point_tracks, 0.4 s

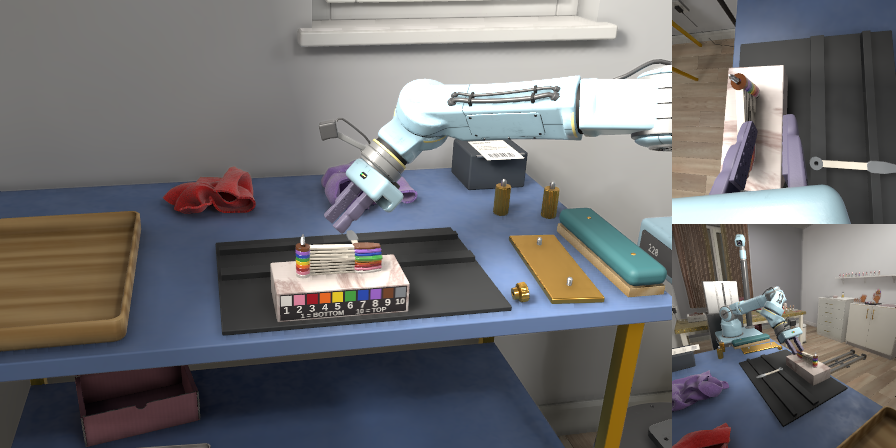R -2 -13 1085, -67 74 6, -35 -38 86, 29. Camera 547, 1 -91 -41
0: (389.5, 151.8, 1.078)
1: (339.7, 220.0, 1.064)
2: (328.0, 207.6, 1.106)

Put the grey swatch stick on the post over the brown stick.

0: (388.2, 151.1, 1.126)
1: (353.2, 221.9, 1.098)
2: (333.4, 211.3, 1.133)
